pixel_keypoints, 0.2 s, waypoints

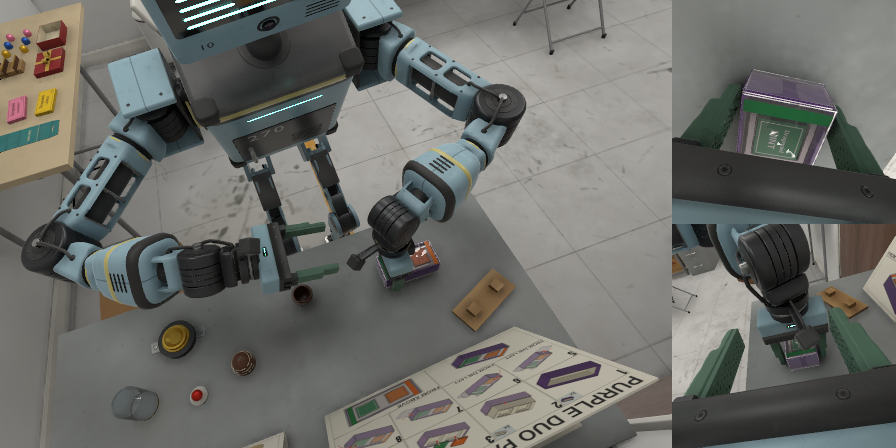R -20 42 655, 95 -16 28, 29 81 -51, 76. L 123 104 829, 10 52 85, -28 -80 53, 74. Camera 785, -9 -52 -85

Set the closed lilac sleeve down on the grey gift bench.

R421552500 L555521472
